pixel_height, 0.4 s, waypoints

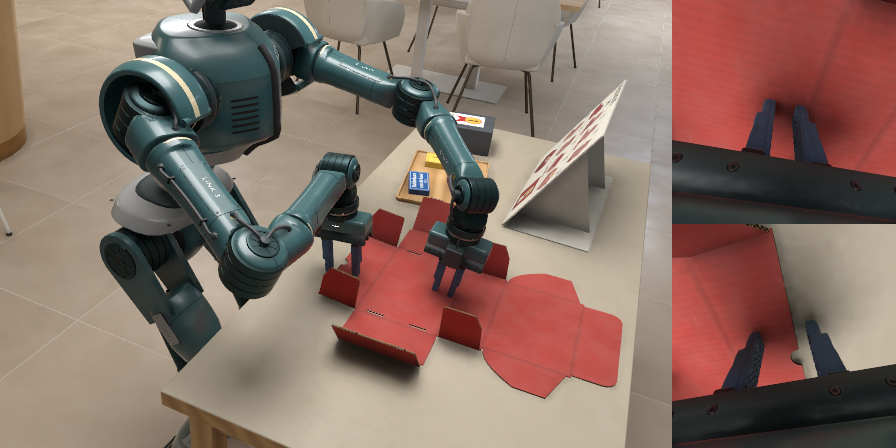R 62 729 1028, 10 99 -3, -91 11 41, 45. L 257 729 983, -11 99 5, 91 12 -41, 20. Base. Camera 746, 4 52 85, 100 -7 0

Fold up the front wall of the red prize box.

R350270015500500500499 L442291003500500501501 B500500500
